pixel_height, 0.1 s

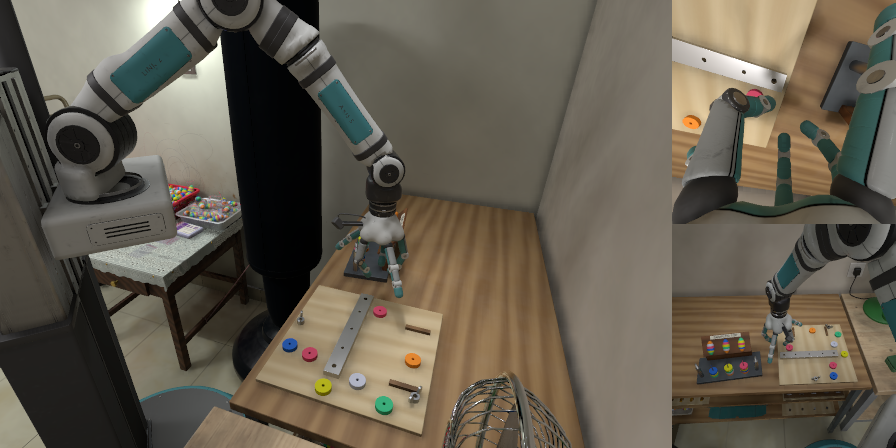R 104 509 750, 0 100 1, 84 0 55, 44, tips 0 -30 147, 113 -36 129, 18 24 146, -17 24 147, -113 -36 129. Camera 612, 0 46 89, 100 -1 0

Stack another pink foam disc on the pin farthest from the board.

R380287075499482500499t500500500i500500500m499499500r500500500l500500500
